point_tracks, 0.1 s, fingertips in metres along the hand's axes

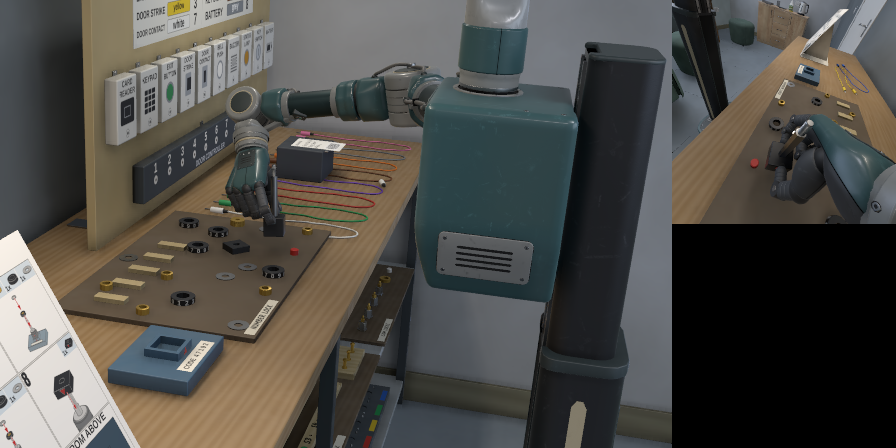R -113 0 1659, 30 93 21, -25 29 -93, 18, tips 16 23 107, 26 68 109, 6 43 66, -9 40 58, -21 40 53. Base. Camera 605, 6 -94 -32
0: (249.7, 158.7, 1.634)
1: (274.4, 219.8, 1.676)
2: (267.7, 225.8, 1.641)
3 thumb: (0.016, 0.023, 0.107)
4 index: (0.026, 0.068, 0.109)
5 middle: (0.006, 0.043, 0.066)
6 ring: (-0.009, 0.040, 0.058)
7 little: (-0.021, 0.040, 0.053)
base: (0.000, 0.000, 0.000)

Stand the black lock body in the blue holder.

0: (241.4, 162.2, 1.593)
1: (264.7, 227.5, 1.620)
2: (258.4, 230.9, 1.600)
3 thumb: (0.019, 0.044, 0.098)
4 index: (0.021, 0.047, 0.097)
5 middle: (0.006, 0.043, 0.064)
6 ring: (-0.010, 0.041, 0.057)
7 little: (-0.021, 0.040, 0.052)
